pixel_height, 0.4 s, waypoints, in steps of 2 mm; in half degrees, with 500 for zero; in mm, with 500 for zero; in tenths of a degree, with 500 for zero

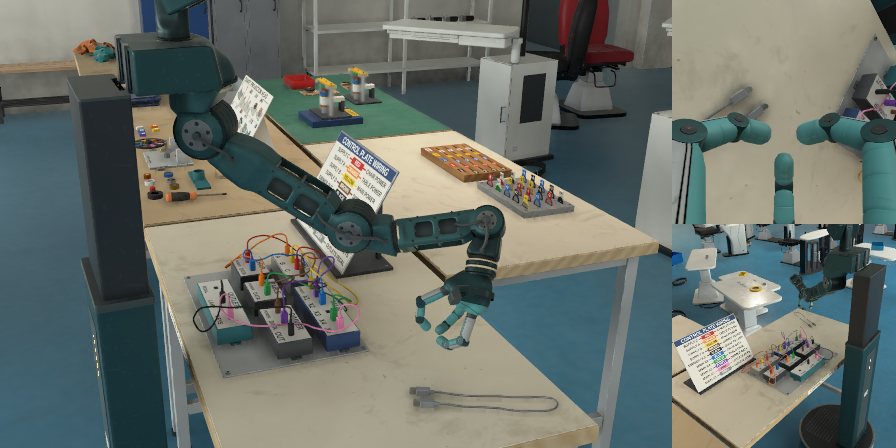R 191 786 1366, -55 83 3, -37 -28 89, 27, tips 0 -22 137, 19 11 136, -19 11 136. Base. Camera 1744, 0 37 93, 100 0 0

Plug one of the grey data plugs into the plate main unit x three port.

R430367442500500500499t500500500i500500500m500500500 B500500500
